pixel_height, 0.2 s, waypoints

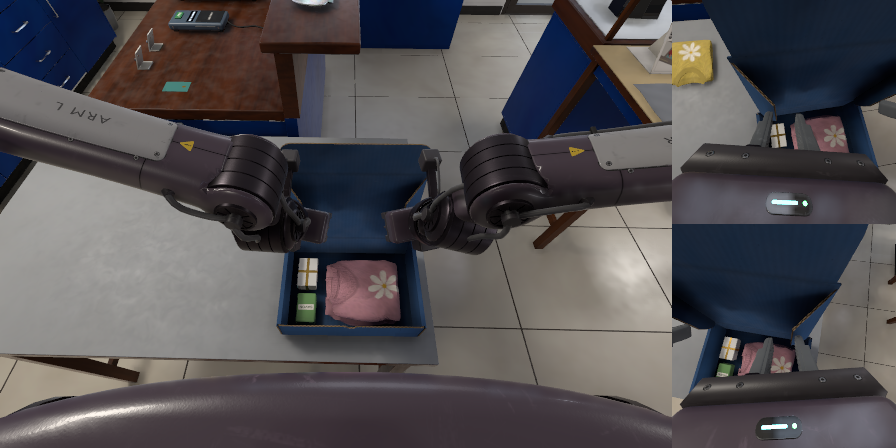R 120 487 320, -13 82 56, 97 0 23, 30. L -54 488 321, 14 81 57, 97 1 -24, 32. Base. Head 0 57. Camera 716, 0 84 54, 100 0 0

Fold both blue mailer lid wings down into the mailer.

R398216229501499501499 L308216229500501500499 B500500500
